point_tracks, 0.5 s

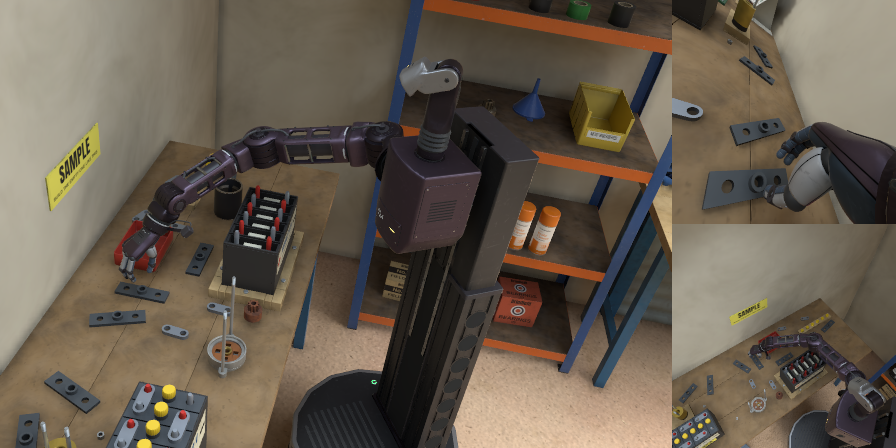R -474 119 1693, -13 79 60, -72 34 -60, 34, tips 13 16 104, 20 63 105, 5 63 105, -8 34 56, -17 33 50. Base. Camera 2011, 13 -79 -59
0: (137.8, 233.1, 1.621)
1: (149.5, 267.7, 1.709)
2: (129.7, 276.1, 1.676)
3: (0.013, 0.016, 0.104)
4: (0.020, 0.063, 0.105)
5: (0.005, 0.063, 0.105)
6: (-0.008, 0.034, 0.056)
7: (-0.017, 0.033, 0.050)
base: (0.000, 0.000, 0.000)

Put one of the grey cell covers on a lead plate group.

0: (138.8, 243.2, 1.640)
1: (150.3, 277.0, 1.728)
2: (130.9, 285.5, 1.695)
3: (0.013, 0.017, 0.104)
5: (0.005, 0.062, 0.105)
6: (-0.008, 0.034, 0.055)
